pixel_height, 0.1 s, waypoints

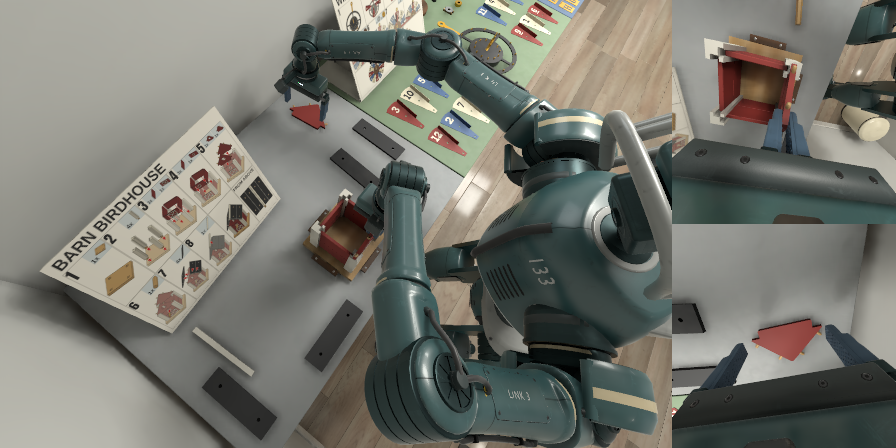R -14 750 668, 0 100 0, -86 0 51, 110. L 150 646 249, 0 100 -1, 80 0 -60, 7. Base. Camera 819, 9 92 37, 99 -10 0

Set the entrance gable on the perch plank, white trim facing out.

R304106069500500500500 L374229173501501500513 B500500500
